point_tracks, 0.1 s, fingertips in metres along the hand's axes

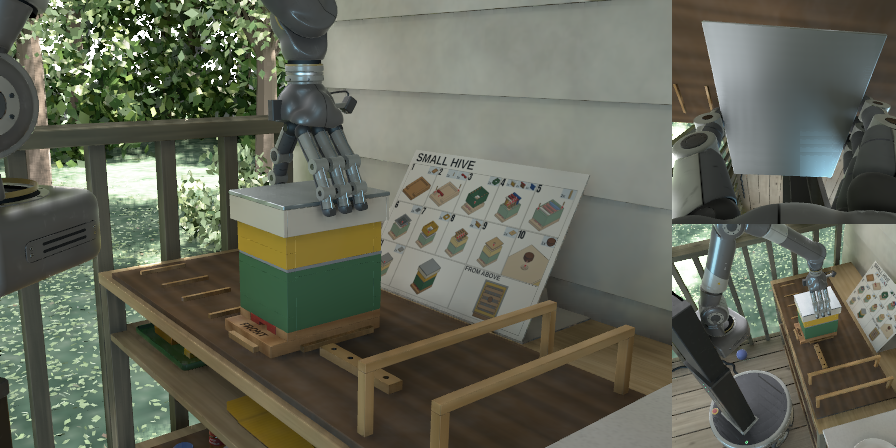R -47 -50 1118, 1 97 23, 61 18 -78, 152, tips 0 -87 176, 30 99 173, 0 99 174, -30 99 174. Base. Camera 445, 0 -97 -23
0: (304.6, 117.4, 1.089)
1: (277.3, 184.9, 1.184)
2: (338.6, 200.5, 1.051)
3 thumb: (0.000, -0.087, 0.176)
4 index: (0.030, 0.099, 0.173)
5 middle: (0.000, 0.099, 0.174)
6 ring: (-0.030, 0.099, 0.174)
base: (0.000, 0.000, 0.000)

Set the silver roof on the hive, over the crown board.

0: (304.5, 117.3, 1.089)
1: (277.2, 184.7, 1.184)
2: (338.5, 200.4, 1.051)
3 thumb: (0.000, -0.109, 0.164)
4 index: (0.030, 0.114, 0.164)
5 middle: (0.000, 0.113, 0.165)
6 ring: (-0.030, 0.113, 0.164)
